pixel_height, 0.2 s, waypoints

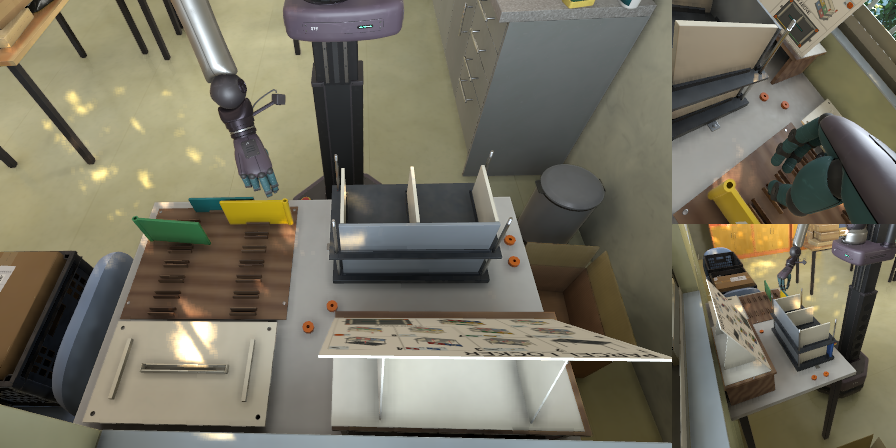R -209 725 632, 2 100 -1, 36 -1 -93, 14, tips 15 32 125, 24 61 126, 7 61 125, -10 40 66, -22 39 60. Base. Camera 917, -5 82 57, 100 6 0

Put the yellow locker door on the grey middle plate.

R258187173501524501500t500500500i500500500m500501500r500500500l500500500 B500500500
